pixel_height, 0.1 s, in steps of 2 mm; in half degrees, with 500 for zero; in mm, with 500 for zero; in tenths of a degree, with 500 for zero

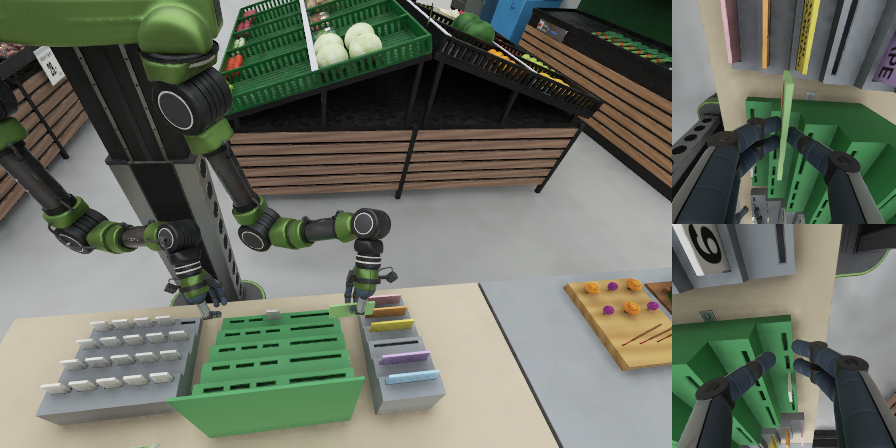R -284 804 433, 27 96 -3, -10 6 99, 17, tips 0 -18 145, 12 17 147, -12 17 147. L 84 741 414, -16 98 -11, 12 -9 -99, 2, tips 0 9 145, 12 -10 146, -12 -10 146. Base. Camera 1730, 4 72 69, 100 -5 0

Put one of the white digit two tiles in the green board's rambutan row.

R190307465495501500499t500500500i500500500m500500500 L335303482505501502498t500493497i500506498m500507497 B500500500
